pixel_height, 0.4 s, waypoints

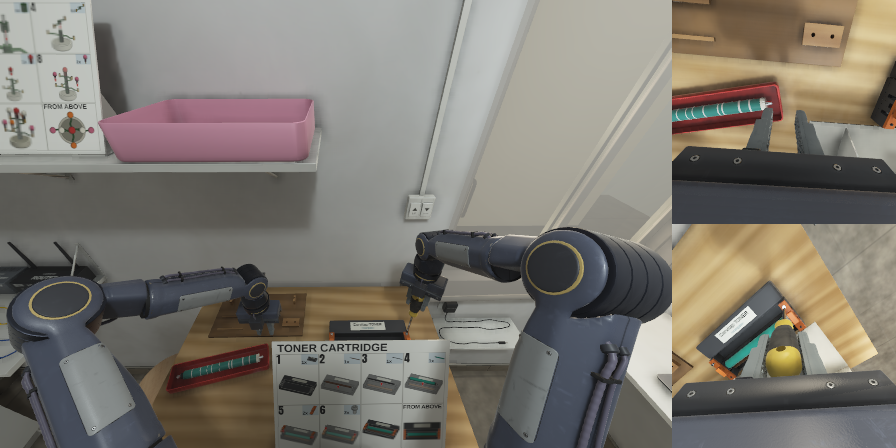R 236 603 434, 0 100 0, 83 0 -55, 32. L -214 694 402, 0 100 0, 100 0 1, 26. Base. Camera 822, 0 59 81, 100 0 0

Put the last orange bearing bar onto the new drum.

R416302219500394500468 L265329127 B500500500
